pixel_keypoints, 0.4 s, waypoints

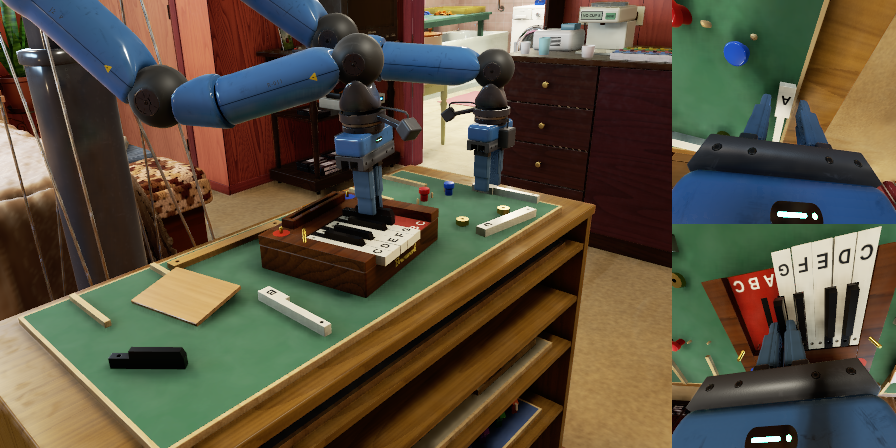R 54 -31 931, 10 91 40, -55 38 -74, 10. L 308 -86 1191, 4 93 37, 67 -30 68, 37. Base. Camera 423, -5 -92 -38

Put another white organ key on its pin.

R529371501537475499530482507 L653348500652433490648438510 B500500500
